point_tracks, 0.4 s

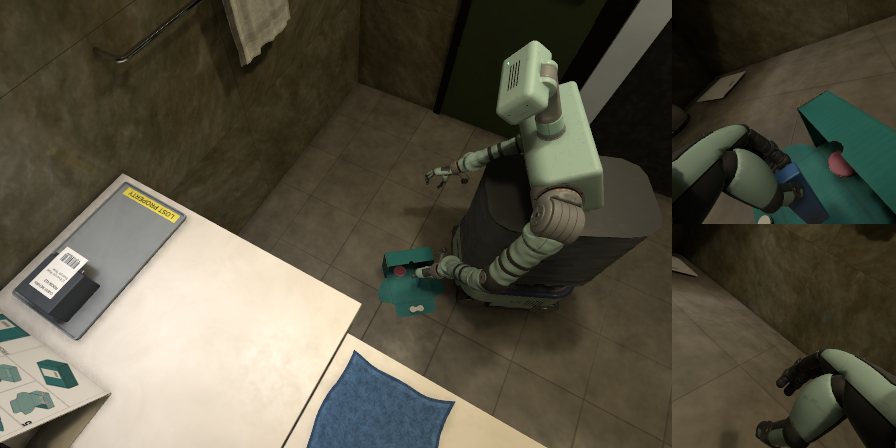R 449 -183 1793, -23 63 74, -93 -38 4, 40, tips 12 13 104, 18 66 105, 4 66 105. L 364 214 1692, 6 20 98, 98 -22 -2, 10, tips 13 -27 104, 18 -49 105, 3 -50 105. Base. Camera 1757, -2 -49 -87
0: (443.7, 163.9, 1.704)
1: (438.5, 185.8, 1.792)
2: (426.3, 180.9, 1.795)
3: (0.012, 0.013, 0.104)
4: (0.018, 0.066, 0.105)
5: (0.004, 0.066, 0.105)
10: (423.0, 269.8, 1.574)
11: (422.0, 271.4, 1.691)
12: (415.3, 272.9, 1.692)
13: (0.013, -0.027, 0.104)
14: (0.018, -0.049, 0.105)
15: (0.003, -0.050, 0.105)
base: (0.000, 0.000, 0.000)

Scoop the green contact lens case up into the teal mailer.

0: (443.7, 164.0, 1.704)
1: (438.6, 185.8, 1.792)
2: (426.3, 180.9, 1.794)
5: (0.003, 0.066, 0.105)
10: (422.2, 272.6, 1.549)
11: (419.0, 273.1, 1.667)
12: (414.4, 274.0, 1.667)
13: (0.015, -0.049, 0.095)
14: (0.017, -0.036, 0.100)
15: (0.004, -0.042, 0.101)
